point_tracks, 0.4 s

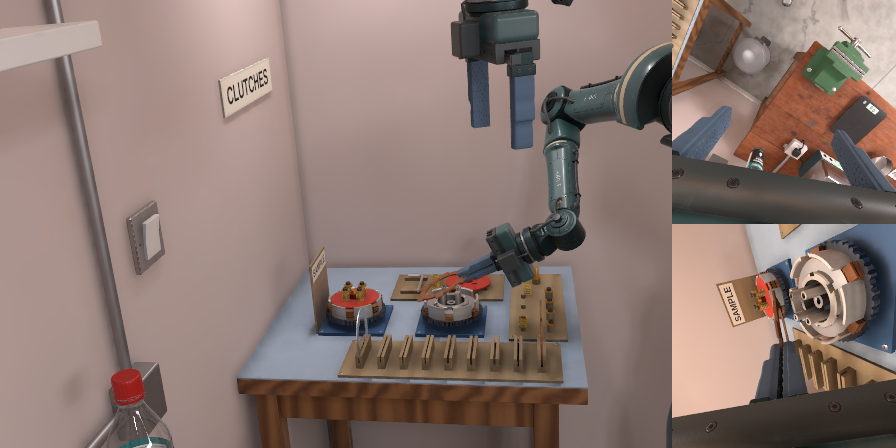R 254 99 1574, -84 42 35, 50 85 18, 2. L 175 -105 861, 9 95 31, 18 29 -94, 110. Base. Camera 724, -9 -95 -31
0: (520.8, 248.4, 1.532)
1: (461.9, 268.8, 1.572)
2: (467.2, 278.2, 1.576)
10: (495.3, 9.6, 0.824)
11: (522.8, 136.5, 0.800)
12: (477.9, 114.7, 0.922)
base: (0.000, 0.000, 0.000)

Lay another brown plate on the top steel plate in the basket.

0: (533.7, 255.9, 1.566)
1: (472.6, 266.6, 1.600)
2: (475.7, 275.6, 1.605)
10: (495.3, 9.7, 0.823)
11: (522.8, 136.6, 0.800)
12: (477.9, 114.8, 0.922)
